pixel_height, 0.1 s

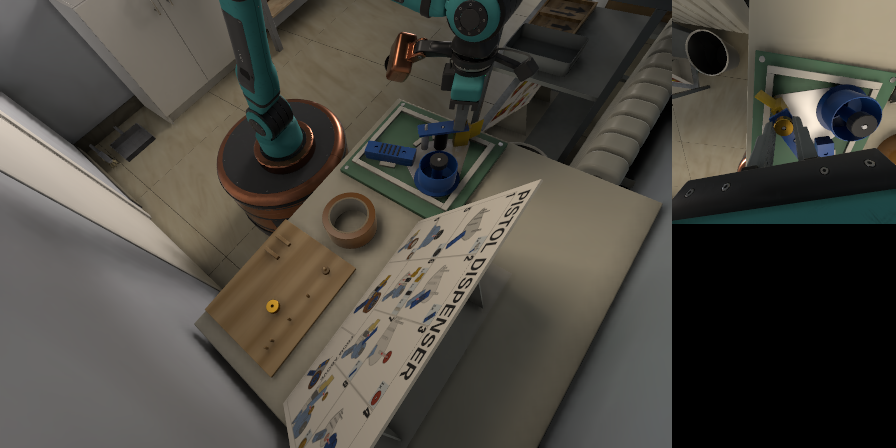R 159 514 491, 0 100 0, -31 0 -95, 25. Camera 605, -17 87 47, 98 19 0

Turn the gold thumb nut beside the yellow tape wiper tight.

R460118091500510500475
